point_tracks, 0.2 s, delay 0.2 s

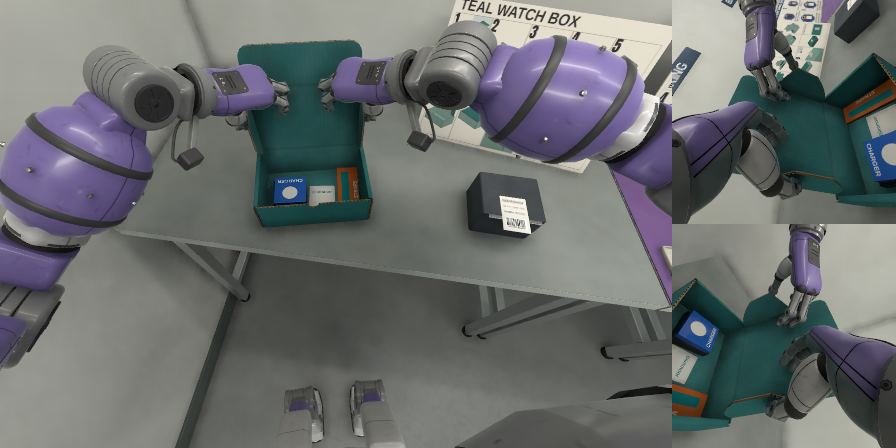R 26 -211 509, -5 -5 100, -94 -33 -6, 54, tips 16 13 125, 24 82 125, 6 82 125, -10 41 66. L -135 -197 503, -6 -6 100, -87 48 -3, 55, tips 15 -12 124, 24 -82 126, 6 -82 125, -10 -40 66. Base. Head -6 60. Camera 1388, 0 -50 -87
0: (358.0, 77.7, 0.389)
1: (368.2, 115.5, 0.511)
2: (330.3, 101.2, 0.507)
3: (0.016, 0.013, 0.125)
4: (0.024, 0.082, 0.125)
5: (0.006, 0.082, 0.125)
6: (-0.010, 0.041, 0.066)
10: (243.1, 85.9, 0.383)
11: (242.5, 124.6, 0.502)
12: (279.1, 105.0, 0.504)
13: (0.015, -0.012, 0.124)
14: (0.024, -0.082, 0.126)
15: (0.006, -0.082, 0.125)
16: (-0.010, -0.040, 0.066)
base: (0.000, 0.000, 0.000)
head: (-0.101, 1.050)

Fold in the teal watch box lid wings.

0: (378.6, 67.1, 0.380)
1: (383.6, 108.0, 0.502)
2: (346.0, 93.6, 0.498)
3: (0.016, 0.015, 0.125)
10: (226.5, 80.5, 0.377)
11: (230.4, 120.7, 0.495)
12: (266.4, 101.5, 0.497)
13: (0.016, -0.014, 0.125)
